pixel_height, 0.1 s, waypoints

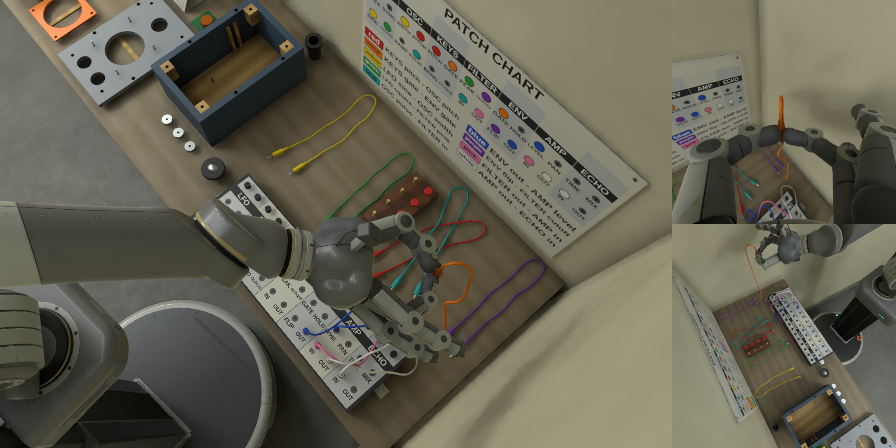R 116 722 169, 92 39 -5, -3 -7 -100, 2, tips 0 -16 160, 30 96 176, 0 9 159, -30 96 175. Base. Camera 1184, -2 95 32, 100 2 0

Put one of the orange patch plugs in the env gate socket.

R446258523506508487498t500521484i500500500m500475483r500501500 B500500501
